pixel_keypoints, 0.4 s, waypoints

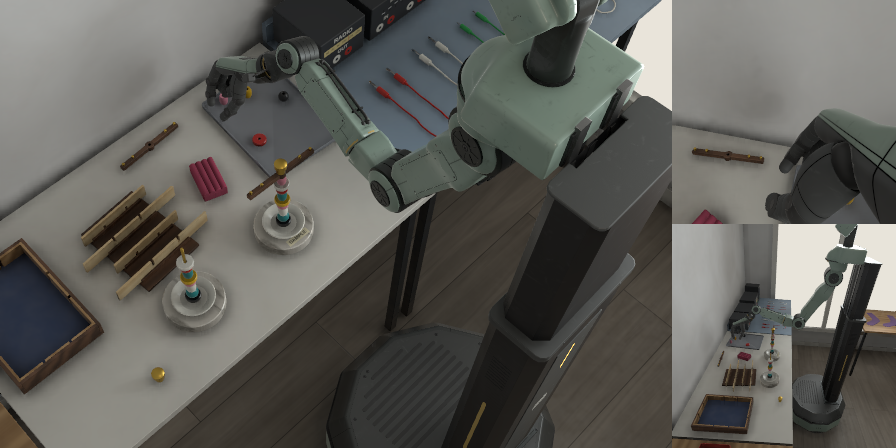R -259 -260 2035, -41 71 58, -61 -68 41, 16, tips 20 32 148, 20 82 149, 8 52 88, -13 48 79. Base. Camera 1726, 2 -52 -85

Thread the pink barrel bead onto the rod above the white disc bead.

R414227540398295540391283539t500503500i500497500m500500500r500501500 B500500500
